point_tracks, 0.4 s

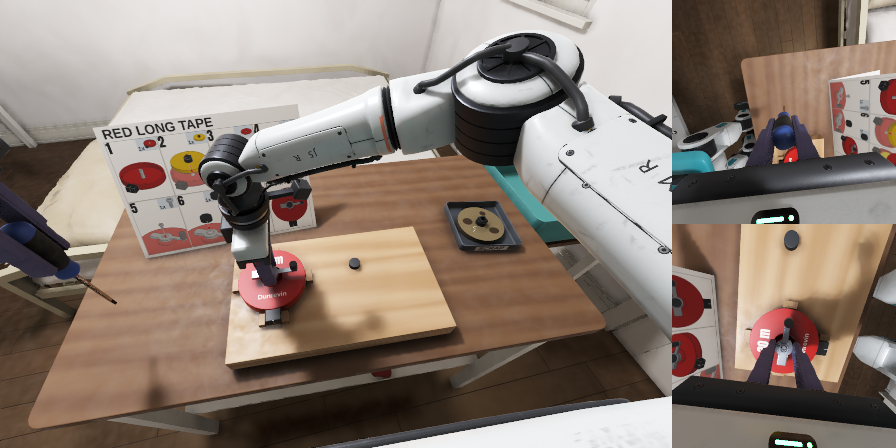R -132 93 543, 0 64 77, 17 75 -63, 31. L -378 42 359, 0 64 76, -19 -75 63, 29. Base. Head -8 50. Camera 1347, 0 -64 -77
0: (254.9, 232.5, 0.452)
1: (268.1, 259.1, 0.560)
2: (268.5, 281.3, 0.527)
10: (-53.9, 186.2, 0.267)
11: (54.2, 240.0, 0.374)
12: (36.4, 270.9, 0.343)
base: (0.000, 0.000, 0.000)
head: (-0.140, 0.872)

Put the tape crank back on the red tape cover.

0: (255.4, 234.1, 0.455)
1: (268.6, 266.7, 0.553)
2: (268.8, 275.4, 0.540)
10: (-54.4, 186.0, 0.267)
11: (52.7, 242.2, 0.371)
12: (37.7, 268.1, 0.345)
